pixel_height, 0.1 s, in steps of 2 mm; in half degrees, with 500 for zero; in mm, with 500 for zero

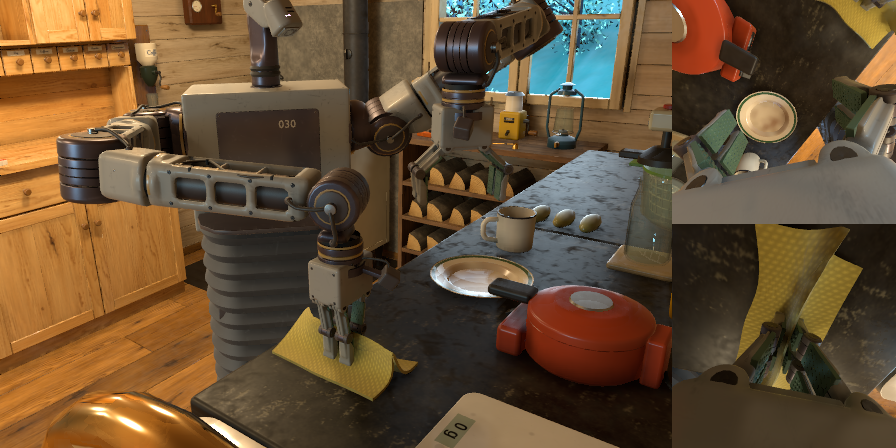R -1 461 741, 0 100 0, -61 0 -79, 8. L 187 277 879, 0 100 0, -99 0 -12, 112. Camera 1383, -1 34 94, 100 3 0

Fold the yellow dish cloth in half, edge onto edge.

R342347461500500500499 L457197553500500500500
